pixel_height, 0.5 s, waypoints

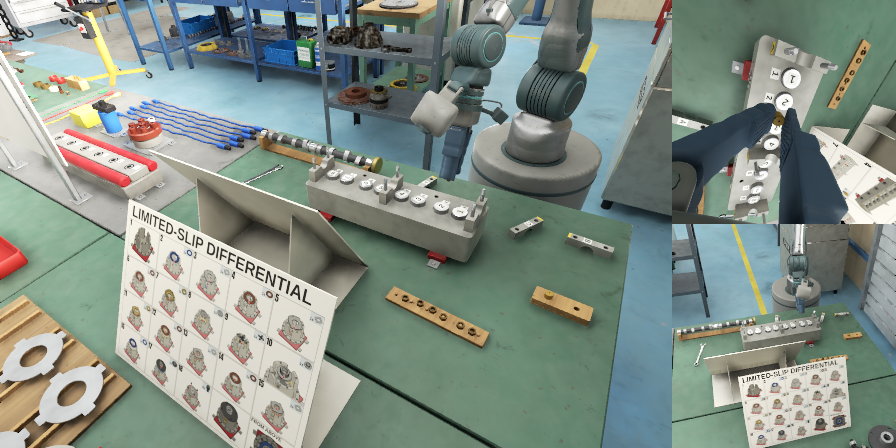R 209 468 708, -17 95 -28, -52 -33 -79, 13. Base. Camera 633, -4 64 77, 100 7 0

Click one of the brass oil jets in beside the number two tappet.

R435185118501500502495 B500500500
